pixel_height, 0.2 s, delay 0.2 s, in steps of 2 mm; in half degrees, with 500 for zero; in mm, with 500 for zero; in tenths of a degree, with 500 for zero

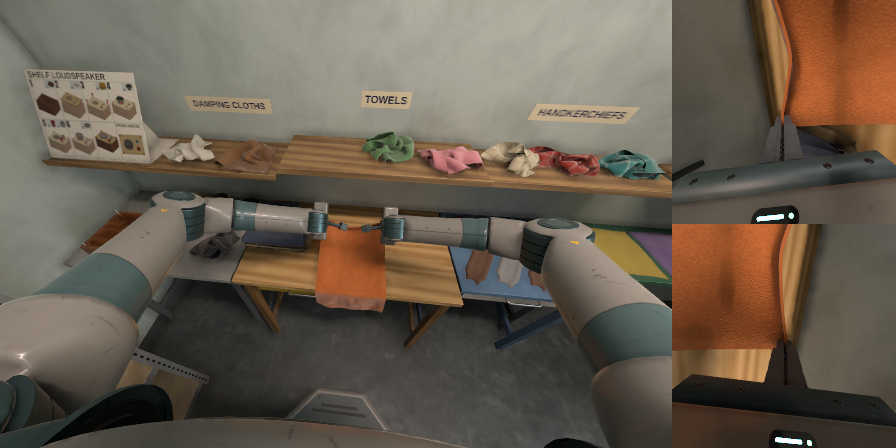R 193 683 618, 7 71 70, 7 -71 70, 3. L -46 682 641, 6 71 70, -7 71 -71, 3. Base. Camera 1606, 0 74 67, 100 0 0

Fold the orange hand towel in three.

R382219462501500500498 L325215462501500500497 B500500500
